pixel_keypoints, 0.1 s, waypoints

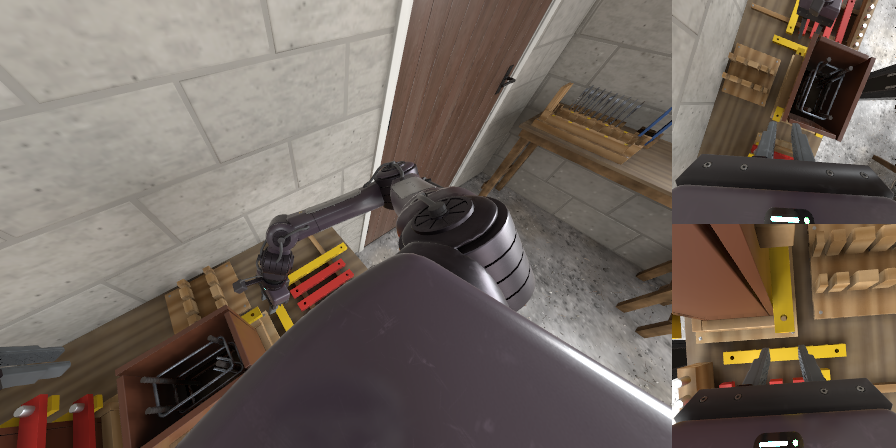R -203 239 676, -29 72 63, -59 -65 48, 40. L -434 211 343, 16 42 89, 77 51 -38, 21. Base. Camera 811, 0 -60 -80

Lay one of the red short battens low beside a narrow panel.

R454571533454619528443592533 L106724501222718500215688501 B500500500
